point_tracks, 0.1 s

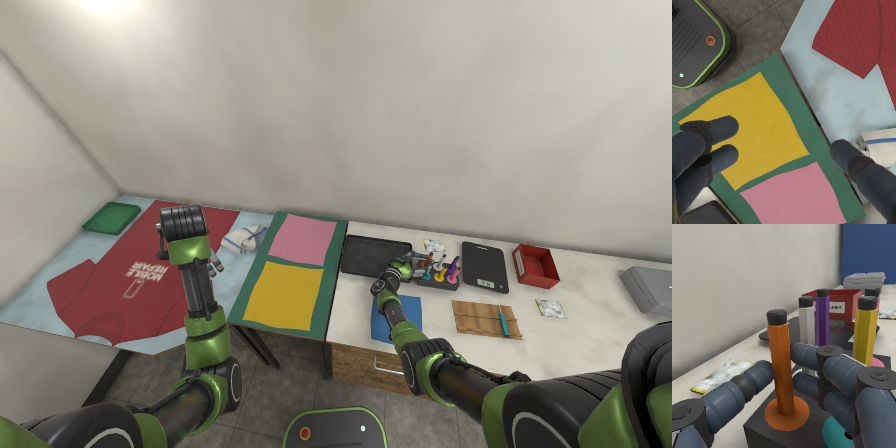R 353 142 983, 94 -22 26, 34 71 -62, 11, tips 0 -15 145, 12 13 147, -12 13 147. L -365 108 726, 0 66 75, -71 -53 46, 66, tips 0 42 145, 12 -41 146, -12 -41 146. Base. Camera 1771, 0 -65 -76
0: (399.0, 267.6, 0.951)
1: (423.8, 256.3, 0.993)
2: (428.2, 262.7, 0.973)
3: (0.000, -0.015, 0.145)
4: (0.012, 0.013, 0.147)
5: (-0.012, 0.013, 0.147)
10: (189.7, 234.5, 0.636)
11: (200.8, 251.8, 0.746)
12: (215.0, 269.8, 0.707)
13: (0.000, 0.042, 0.145)
14: (0.012, -0.041, 0.146)
15: (-0.012, -0.041, 0.146)
base: (0.000, 0.000, 0.000)

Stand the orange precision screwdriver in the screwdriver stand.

0: (399.0, 267.6, 0.951)
1: (423.6, 256.0, 0.993)
2: (428.4, 262.9, 0.973)
3: (0.000, -0.017, 0.145)
4: (0.012, 0.015, 0.147)
5: (-0.012, 0.015, 0.147)
10: (189.8, 234.4, 0.636)
11: (200.8, 251.8, 0.746)
12: (215.1, 269.8, 0.706)
